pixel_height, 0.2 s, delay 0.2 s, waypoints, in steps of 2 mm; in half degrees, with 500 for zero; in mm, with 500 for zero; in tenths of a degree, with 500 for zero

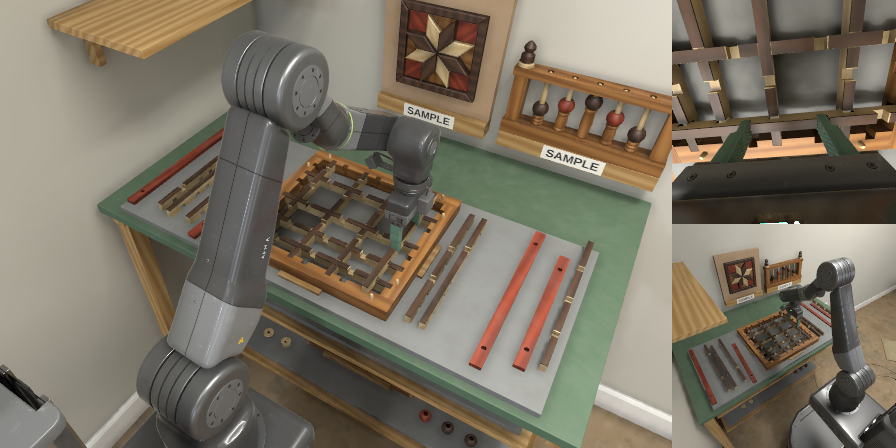R 135 777 786, 0 100 -1, 53 1 85, 78. Base. Camera 1661, -1 69 72, 100 1 0

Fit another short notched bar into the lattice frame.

R404236434500500500490 B500500500
